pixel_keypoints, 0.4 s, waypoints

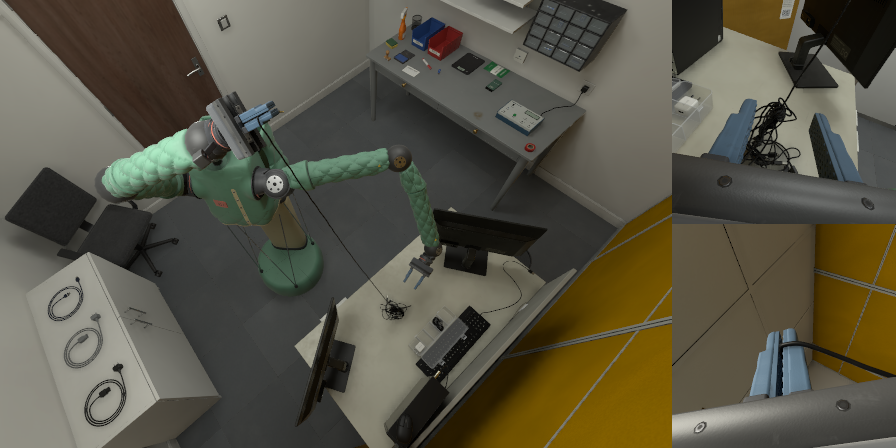R -115 -193 546, 76 -9 -64, 44 81 40, 2. L 369 296 1581, -55 84 -3, -79 -51 33, 50. Camera 1815, -10 -45 -89

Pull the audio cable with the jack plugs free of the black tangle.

R394360500430323502434337498 L580562506563587503575598501
